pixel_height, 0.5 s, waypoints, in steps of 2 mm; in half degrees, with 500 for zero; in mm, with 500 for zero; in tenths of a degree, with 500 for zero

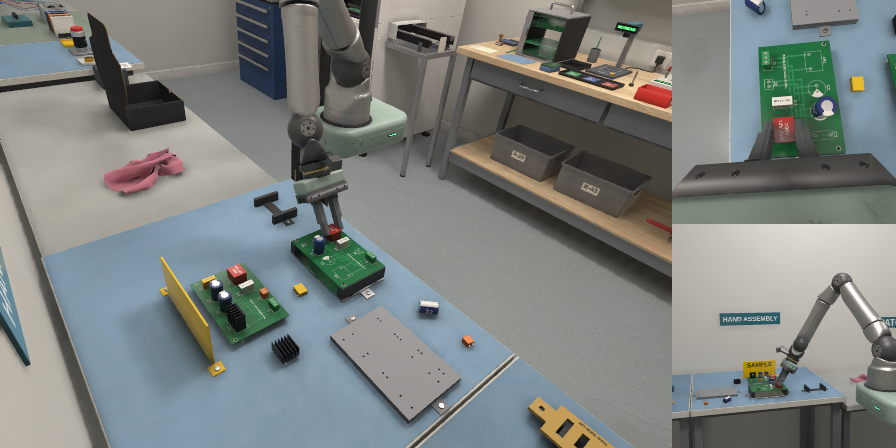R 32 570 763, 32 86 -40, -78 0 -63, 27. Base. Camera 1485, 4 59 81, 100 -7 0

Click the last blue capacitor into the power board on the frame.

R330222463501501501515 B500500500
